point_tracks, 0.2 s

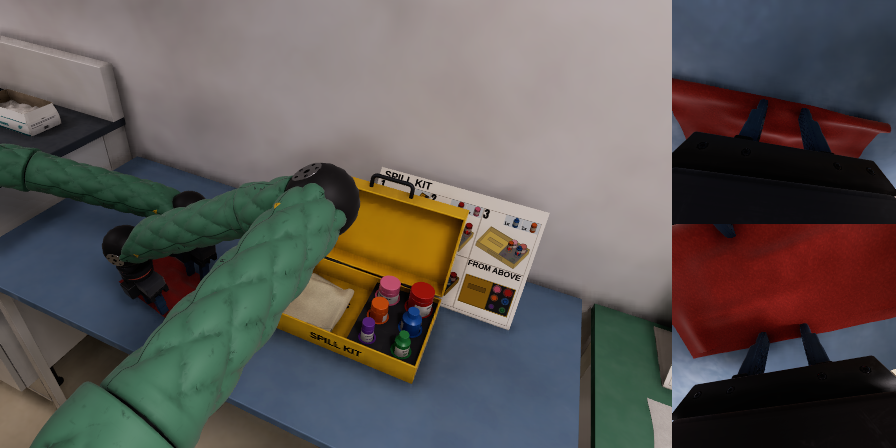R -437 193 1114, 4 71 71, 80 40 -45, 44. L -361 134 1199, -9 81 58, 80 41 -44, 44. Base. Camera 1634, 6 -79 -61
0: (138.4, 271.2, 1.029)
1: (147.0, 296.3, 1.128)
2: (163.5, 309.0, 1.100)
10: (192.4, 238.1, 1.129)
11: (204.9, 280.1, 1.184)
12: (188.5, 268.9, 1.213)
base: (0.000, 0.000, 0.000)

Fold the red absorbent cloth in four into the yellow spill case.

0: (138.6, 271.9, 1.030)
1: (147.1, 297.0, 1.129)
2: (163.6, 309.7, 1.101)
10: (192.4, 238.8, 1.130)
11: (204.8, 280.7, 1.185)
12: (188.4, 269.5, 1.214)
